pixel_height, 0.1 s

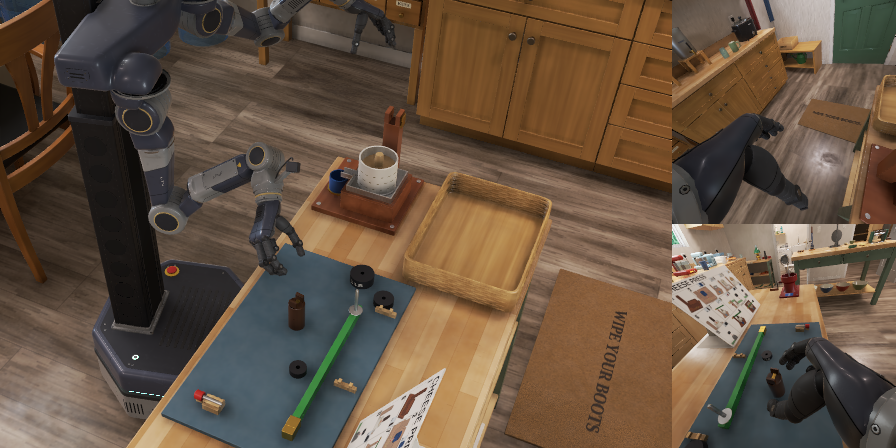R -62 1291 1288, 57 72 -39, -57 0 -82, 56, tips 15 12 124, 23 82 125, 6 82 125, -10 40 66, -22 39 60. L 136 1158 1984, 13 95 -30, -90 -1 -43, 96, tips 15 12 123, 21 -106 124, 4 -106 125, -13 -107 122, -28 -104 102. Base. Camera 1450, 2 68 74, 100 -3 0

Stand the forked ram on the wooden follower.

R280272144499508498499t500500500i500500500m500500500r500500500l500500500 L372045292500500500500 B500500500
